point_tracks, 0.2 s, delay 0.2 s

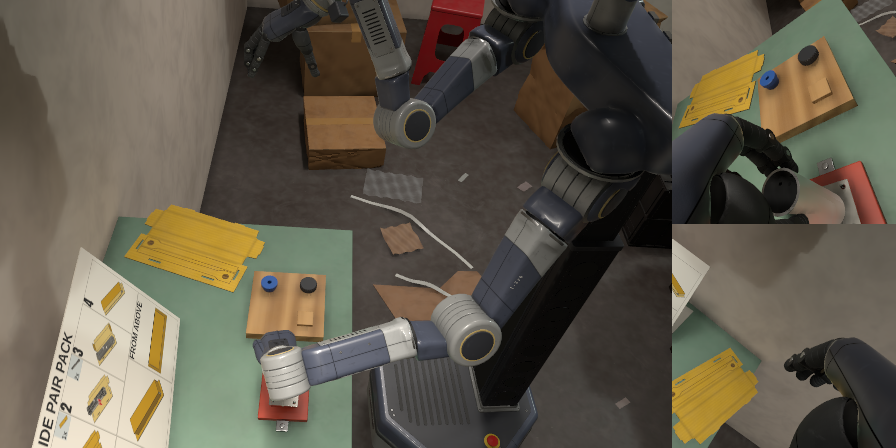R -98 -286 1120, -7 66 75, -100 0 -9, 96, tips 15 -12 123, 21 106 124, 4 106 125, -13 107 122, -28 104 102. L -98 280 1152, -7 66 74, 19 74 -64, 30, tips 15 -24 124, 24 -69 125, 6 -69 125, -10 -43 56, -22 -42 51. Base. Camera 1173, 7 -66 -75
0: (282.5, 9.8, 1.030)
1: (313.5, 70.1, 1.125)
2: (250.9, 68.7, 1.115)
3: (0.015, -0.012, 0.123)
4: (0.021, 0.106, 0.124)
5: (0.004, 0.106, 0.125)
6: (-0.013, 0.107, 0.122)
7: (-0.028, 0.104, 0.102)
10: (284.3, 336.3, 1.063)
11: (285.5, 381.1, 1.136)
12: (282.1, 357.5, 1.168)
13: (0.015, -0.024, 0.124)
14: (0.024, -0.069, 0.125)
15: (0.006, -0.069, 0.125)
16: (-0.010, -0.043, 0.056)
17: (-0.022, -0.042, 0.051)
base: (0.000, 0.000, 0.000)

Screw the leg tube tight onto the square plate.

0: (282.7, 9.6, 1.030)
1: (313.8, 69.9, 1.125)
2: (251.2, 68.5, 1.114)
10: (284.5, 336.5, 1.062)
11: (284.3, 377.7, 1.139)
12: (284.2, 360.8, 1.163)
13: (0.016, -0.038, 0.121)
14: (0.023, -0.059, 0.123)
15: (0.006, -0.063, 0.123)
16: (-0.011, -0.043, 0.056)
17: (-0.021, -0.041, 0.051)
